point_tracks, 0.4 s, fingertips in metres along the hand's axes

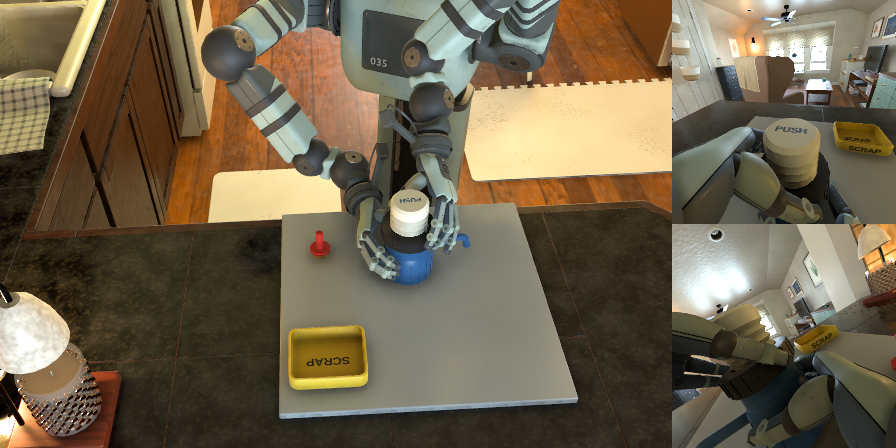R 114 40 1153, 81 49 -31, -57 57 -60, 73, tips 12 -3 105, 17 83 105, 3 82 107, -11 82 104. L 114 5 1120, -52 83 19, -64 -53 56, 77, tips 13 5 104, 19 -86 105, 2 -84 107, -11 -101 98. Base. Camera 1799, -3 -72 -69
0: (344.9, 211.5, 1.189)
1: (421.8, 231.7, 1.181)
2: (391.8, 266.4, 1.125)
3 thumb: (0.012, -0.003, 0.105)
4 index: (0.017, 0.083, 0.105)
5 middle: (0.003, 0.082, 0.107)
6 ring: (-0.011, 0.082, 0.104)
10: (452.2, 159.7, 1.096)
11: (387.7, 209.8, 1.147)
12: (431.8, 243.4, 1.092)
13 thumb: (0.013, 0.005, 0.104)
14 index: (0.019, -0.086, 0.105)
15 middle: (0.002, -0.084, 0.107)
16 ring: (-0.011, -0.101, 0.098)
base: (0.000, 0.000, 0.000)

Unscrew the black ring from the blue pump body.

0: (345.0, 211.6, 1.190)
1: (419.5, 234.4, 1.177)
2: (394.3, 263.7, 1.130)
3 thumb: (0.012, 0.024, 0.106)
4 index: (0.015, 0.070, 0.106)
5 middle: (0.004, 0.067, 0.106)
6 ring: (-0.010, 0.077, 0.104)
10: (426.3, 149.5, 1.117)
11: (383.3, 220.3, 1.130)
12: (435.3, 232.0, 1.108)
13 thumb: (0.012, -0.019, 0.102)
14 index: (0.018, -0.073, 0.106)
15 middle: (0.004, -0.060, 0.105)
